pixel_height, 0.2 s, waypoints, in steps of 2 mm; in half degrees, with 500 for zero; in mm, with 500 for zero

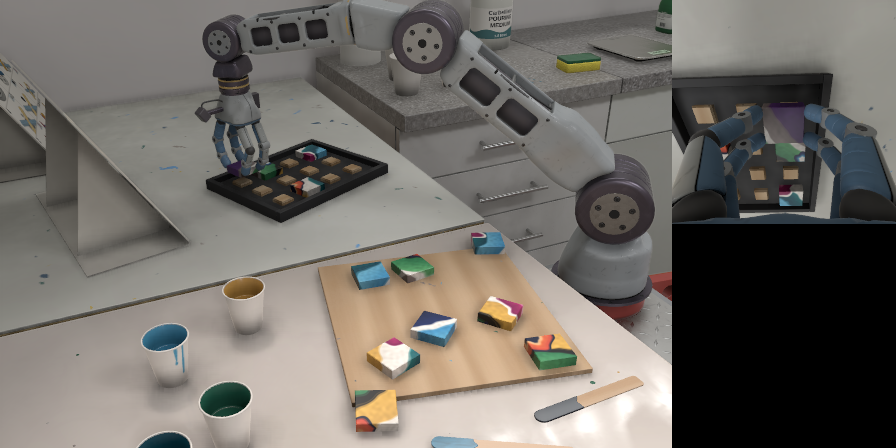R -214 529 1288, 0 100 0, -70 0 71, 44, tips 18 -30 146, 18 30 146, -18 30 146, -18 -30 147. Camera 1484, -2 47 88, 100 5 0

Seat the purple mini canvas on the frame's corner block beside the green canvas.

R240165473500500500486t500502500i500495499m500494499r500506499
